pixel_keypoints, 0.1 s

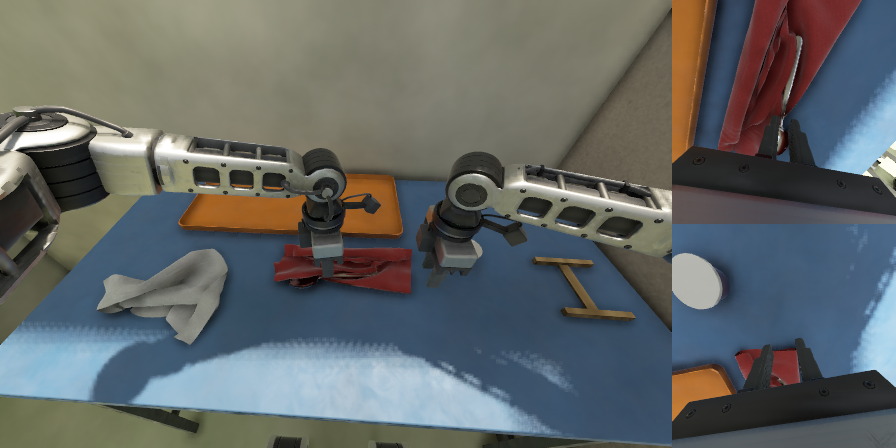R 180 91 478, 0 71 71, -6 71 -70, 32. L -17 84 501, 1 73 68, 13 67 -73, 15. Base. Camera 465, 0 -70 -71

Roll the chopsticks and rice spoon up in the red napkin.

R614505500 L488497531492576513489557515 B500500500
